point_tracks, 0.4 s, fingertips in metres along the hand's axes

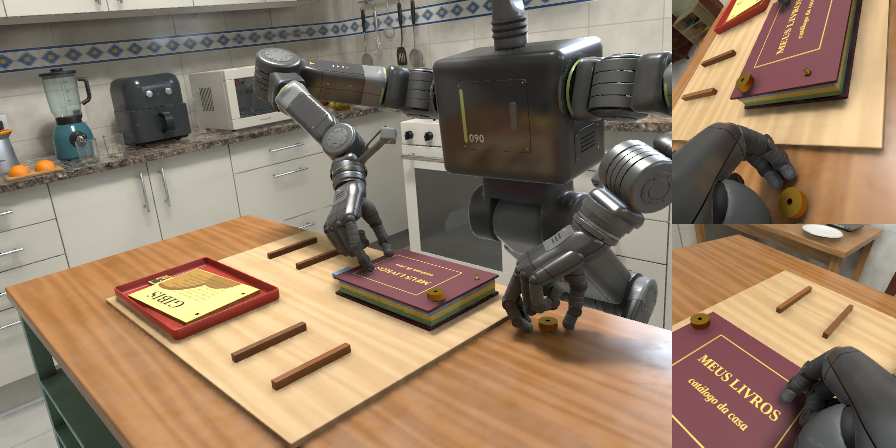R 69 55 977, 49 87 -1, -53 30 -79, 31, tips 17 15 124, 16 79 125, 6 44 72, -10 40 64, -21 39 58. L 285 129 786, 12 95 29, 97 -5 -23, 38, tips 15 -20 125, 24 -74 125, 6 -73 125, -10 -41 66, -21 -40 59. Base. Camera 395, -12 -95 -29
0: (340.7, 193.5, 0.977)
1: (383.2, 250.7, 0.997)
2: (368.6, 261.2, 0.957)
3 thumb: (0.017, 0.015, 0.124)
4 index: (0.016, 0.079, 0.125)
5 middle: (0.006, 0.044, 0.072)
6 ring: (-0.010, 0.040, 0.064)
7 little: (-0.021, 0.039, 0.058)
10: (545.0, 234.6, 0.752)
11: (569.2, 318.5, 0.780)
12: (523.8, 319.1, 0.793)
13 thumb: (0.015, -0.020, 0.125)
14 index: (0.024, -0.074, 0.125)
15 middle: (0.006, -0.073, 0.125)
16 ring: (-0.010, -0.041, 0.066)
17 little: (-0.021, -0.040, 0.059)
base: (0.000, 0.000, 0.000)

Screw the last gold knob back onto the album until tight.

0: (341.5, 195.7, 0.979)
1: (384.1, 252.6, 0.999)
2: (369.3, 263.4, 0.958)
3 thumb: (0.015, 0.015, 0.124)
4 index: (0.015, 0.079, 0.126)
5 middle: (0.006, 0.044, 0.071)
10: (545.0, 234.4, 0.752)
11: (561.3, 318.4, 0.782)
12: (531.6, 318.8, 0.791)
13 thumb: (0.015, -0.030, 0.124)
14 index: (0.024, -0.066, 0.125)
15 middle: (0.006, -0.066, 0.125)
16 ring: (-0.010, -0.041, 0.065)
17 little: (-0.022, -0.040, 0.059)
